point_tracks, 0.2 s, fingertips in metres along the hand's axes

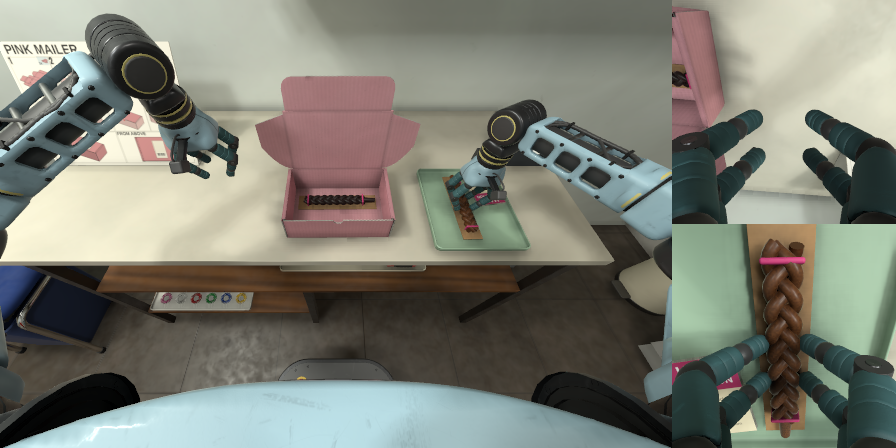R 325 -59 631, 0 56 83, -100 0 0, 23, tips 18 -20 130, 19 20 130, -19 20 131, -19 -19 131. L -240 -120 499, 0 34 94, -100 9 -3, 33, tips 19 25 131, 19 -25 131, -19 -24 131, -19 25 131. Base. Head 0 56. Camera 1280, 0 -55 -83
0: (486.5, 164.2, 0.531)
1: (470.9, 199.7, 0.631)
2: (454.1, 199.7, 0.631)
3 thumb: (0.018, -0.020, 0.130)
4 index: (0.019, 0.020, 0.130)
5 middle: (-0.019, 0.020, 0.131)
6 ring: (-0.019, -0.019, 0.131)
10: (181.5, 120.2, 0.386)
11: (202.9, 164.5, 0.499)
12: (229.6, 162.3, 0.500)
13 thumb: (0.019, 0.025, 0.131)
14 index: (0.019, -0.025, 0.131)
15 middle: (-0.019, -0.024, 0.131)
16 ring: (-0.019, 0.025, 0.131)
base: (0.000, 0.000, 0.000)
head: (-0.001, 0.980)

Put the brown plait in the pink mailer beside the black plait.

0: (490.9, 147.6, 0.490)
1: (470.6, 188.8, 0.589)
2: (458.4, 188.1, 0.590)
3 thumb: (0.018, -0.011, 0.127)
4 index: (0.019, 0.005, 0.125)
5 middle: (-0.019, 0.004, 0.125)
6 ring: (-0.019, -0.004, 0.125)
10: (181.2, 120.2, 0.386)
11: (203.0, 164.6, 0.498)
12: (229.3, 162.3, 0.500)
14 index: (0.019, -0.025, 0.130)
15 middle: (-0.019, -0.025, 0.131)
